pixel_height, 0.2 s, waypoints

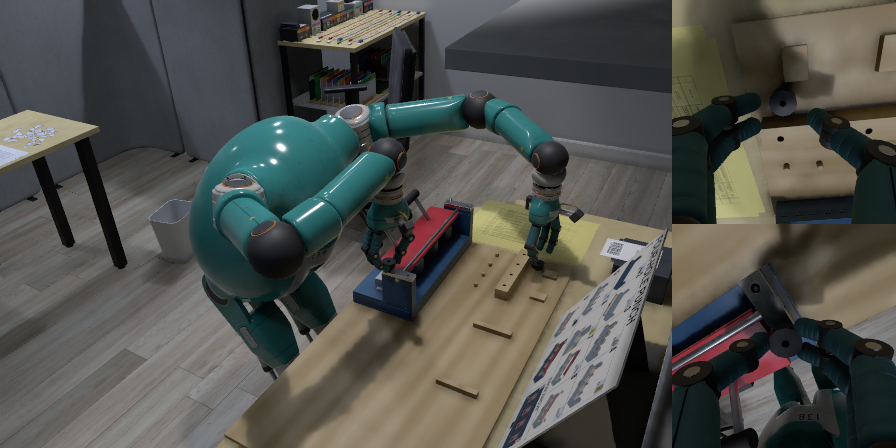R 59 706 1010, 0 100 0, -87 0 -49, 18, tips 0 -19 145, 12 16 146, -12 18 146. L 412 793 1134, 1 100 -1, -68 0 -74, 37, tips 0 28 145, 12 -27 147, -12 -27 147. Base. Camera 852, -4 52 86, 100 7 0

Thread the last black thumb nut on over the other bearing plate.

R389260146500500500485t500508497i500495498m500492497 L538257040500500500501t500500500i500500500m500499500 B499500500
